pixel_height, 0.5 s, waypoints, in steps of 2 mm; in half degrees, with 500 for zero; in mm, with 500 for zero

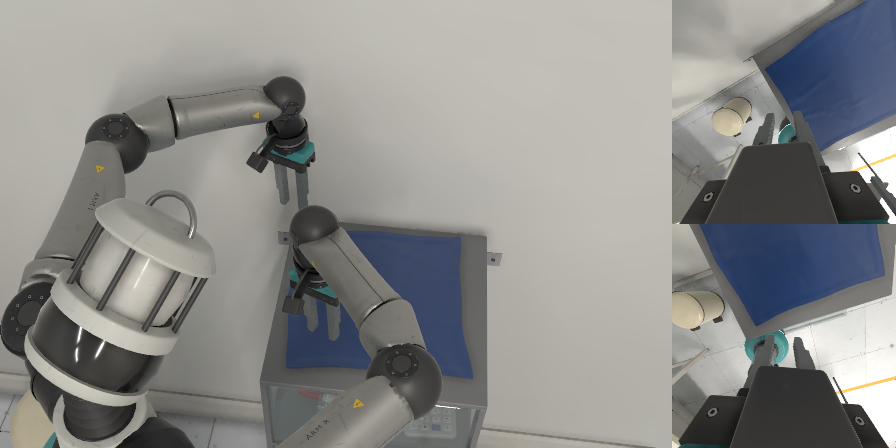R -12 1049 740, 5 100 -2, 87 -5 -50, 28. L -67 1025 999, 4 100 -2, 87 -4 -49, 28. Camera 2070, 1 74 68, 100 -1 0

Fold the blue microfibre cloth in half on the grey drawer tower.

R290341467498466496500 L306220470500467495500
